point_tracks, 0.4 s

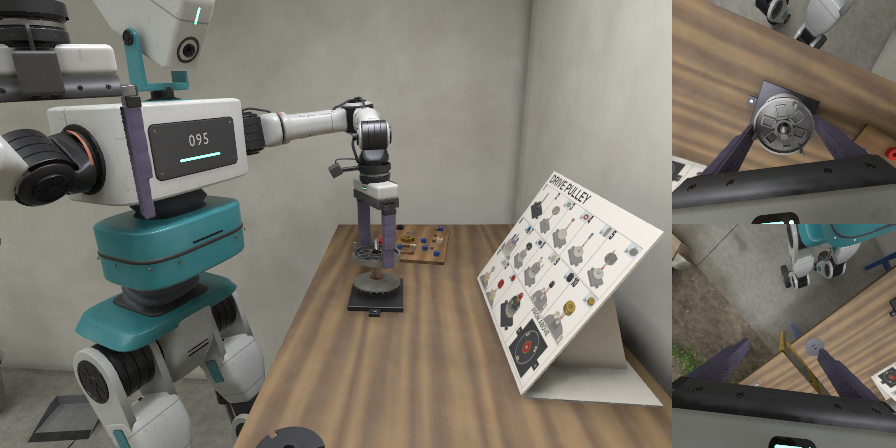R -270 -5 437, 5 95 31, 82 -22 53, 128. L 90 65 945, 5 95 30, -35 -26 90, 105. Camera 1273, -5 -95 -30
0: (43.4, 97.3, 0.400)
1: (-16.2, 234.8, 0.398)
2: (149.4, 204.5, 0.477)
10: (374.1, 200.1, 0.909)
11: (363.6, 243.6, 1.002)
12: (388.2, 262.0, 0.889)

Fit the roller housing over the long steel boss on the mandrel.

0: (43.3, 97.4, 0.400)
1: (-16.4, 234.8, 0.398)
2: (149.2, 204.5, 0.477)
10: (374.2, 201.5, 0.910)
11: (364.9, 245.7, 0.996)
12: (386.9, 262.2, 0.896)
